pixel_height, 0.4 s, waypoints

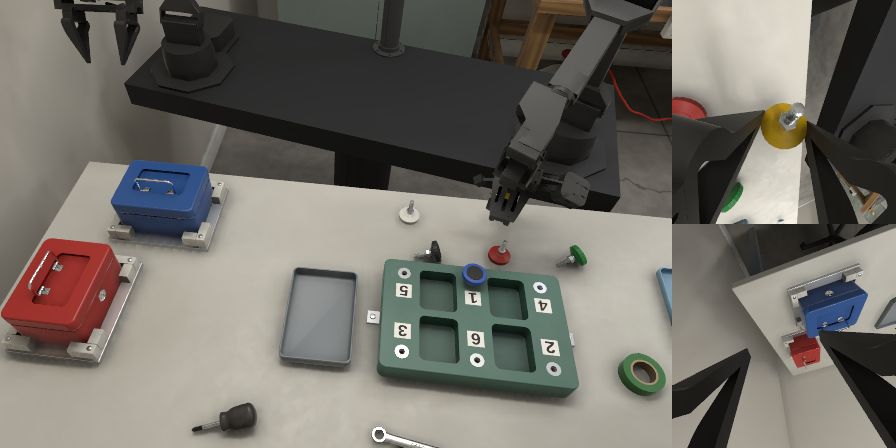R -413 516 794, -3 84 -54, 99 -6 -15, 66. L 332 687 608, 19 93 32, 39 -37 84, 39. Camera 748, 2 78 62, 100 -2 0

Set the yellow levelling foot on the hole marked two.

R103056232500500500500 L521205059472483447490
